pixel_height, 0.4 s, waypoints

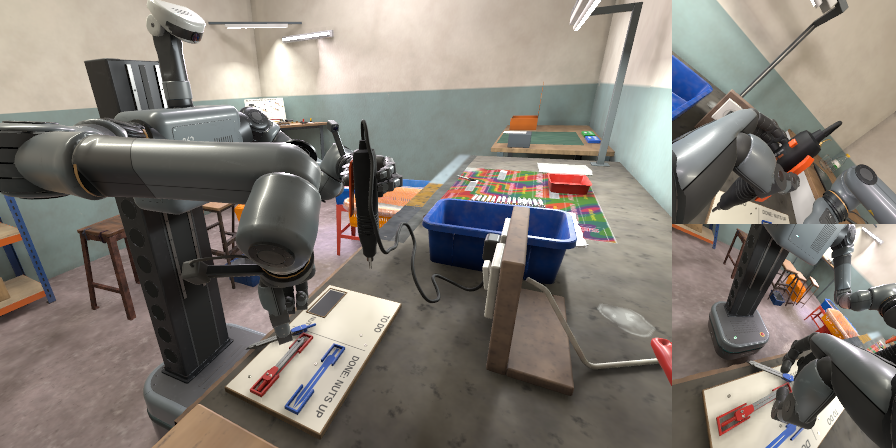R -91 317 404, 2 100 -3, -16 3 99, 10, tips 18 27 108, 26 65 109, 6 44 75, -13 40 66. L 42 146 568, -30 4 -95, -95 3 30, 40, tips 16 -18 124, 26 -75 125, 6 -75 124, -14 -43 56. Base. Camera 370, -2 37 93, 100 5 0

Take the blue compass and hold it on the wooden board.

R281325053501536499501t500500500i500500500m500500500r500500500 L363178225500500500485t503477495i499511498m500511497r500500500 B500500500
